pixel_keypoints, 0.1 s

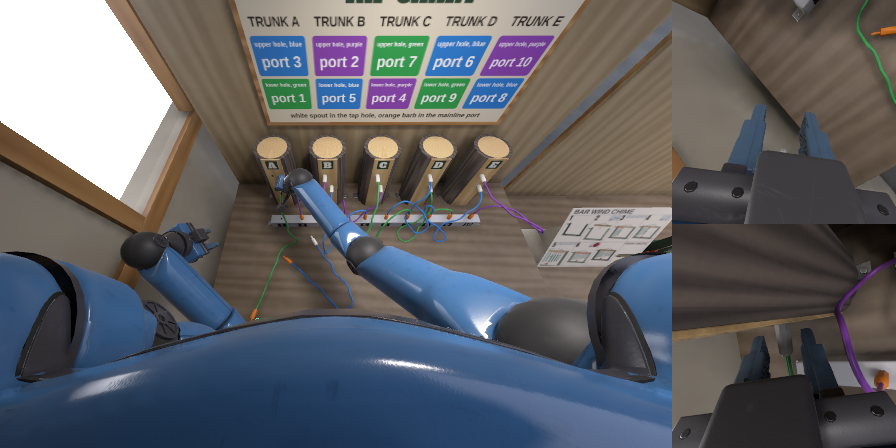R -210 -138 893, -45 -2 89, 86 23 44, 34. L -381 47 673, -1 -3 100, 53 85 3, 36. Base. Head 0 62. Camera 1738, 0 -47 -88

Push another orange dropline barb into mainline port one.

R457443466 L346529499 B500500500
